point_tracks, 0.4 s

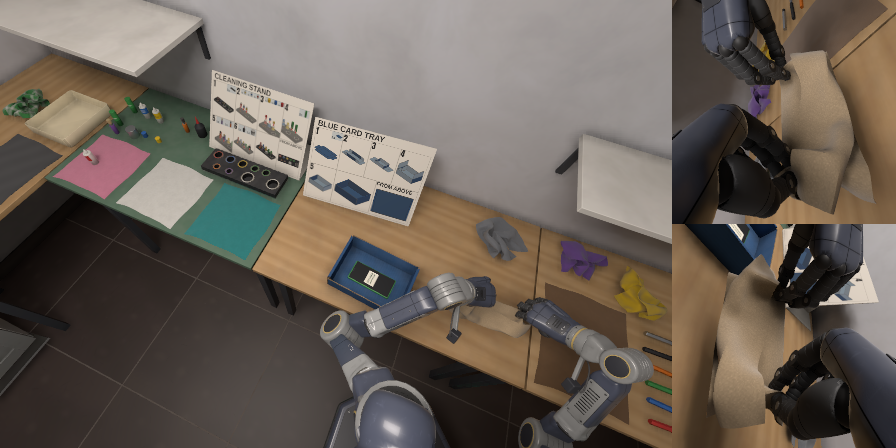R 524 257 865, 11 14 98, -74 -65 17, 0, tips 16 46 122, 23 58 126, 4 54 125, -12 50 121, -27 52 109. L 383 205 888, 11 15 98, -99 -6 12, 0, tips 16 -44 122, 21 -58 125, 4 -59 125, -12 -53 122, -28 -56 109. Base. Camera 1004, 5 -50 -86
0: (548.6, 323.6, 0.747)
1: (527.2, 318.5, 0.863)
2: (521.0, 313.5, 0.867)
3: (0.016, 0.046, 0.122)
4: (0.023, 0.058, 0.126)
5: (0.004, 0.054, 0.125)
6: (-0.012, 0.050, 0.121)
7: (-0.027, 0.052, 0.109)
10: (484.6, 298.6, 0.770)
11: (465.9, 294.8, 0.889)
12: (473.3, 295.4, 0.886)
13: (0.016, -0.044, 0.122)
14: (0.021, -0.058, 0.125)
15: (0.004, -0.059, 0.125)
16: (-0.012, -0.053, 0.122)
17: (-0.028, -0.056, 0.109)
base: (0.000, 0.000, 0.000)

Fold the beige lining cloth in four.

0: (552.9, 324.2, 0.729)
1: (532.1, 314.8, 0.846)
2: (526.1, 309.6, 0.849)
3: (0.018, 0.061, 0.115)
4: (0.020, 0.043, 0.120)
5: (0.004, 0.049, 0.122)
6: (-0.012, 0.051, 0.121)
10: (488.0, 297.9, 0.753)
11: (469.9, 289.7, 0.873)
12: (477.5, 290.2, 0.870)
13: (0.018, -0.060, 0.115)
14: (0.020, -0.045, 0.120)
15: (0.004, -0.052, 0.122)
16: (-0.012, -0.052, 0.122)
17: (-0.028, -0.055, 0.109)
